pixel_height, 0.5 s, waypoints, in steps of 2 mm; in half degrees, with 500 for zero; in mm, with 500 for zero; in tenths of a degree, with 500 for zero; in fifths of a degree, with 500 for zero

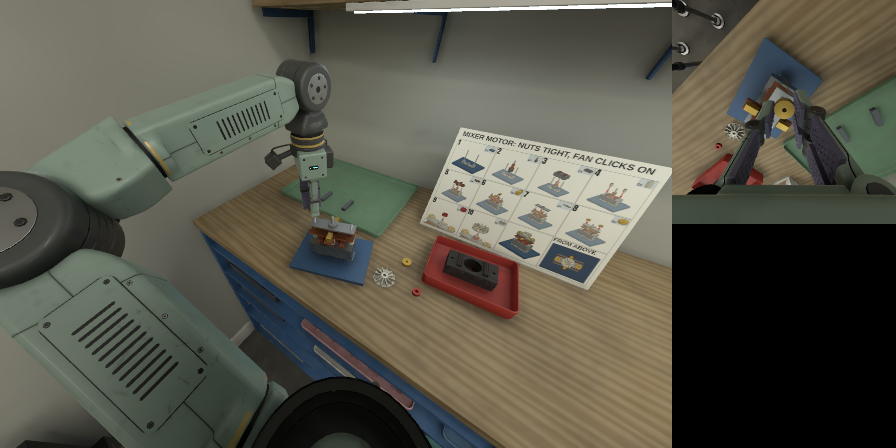R -54 322 424, 0 100 1, -29 -1 96, 22. Base. Head 3 42. Camera 1349, 0 67 74, 100 0 0

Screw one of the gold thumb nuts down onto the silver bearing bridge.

R313207511500493500492 B500500500
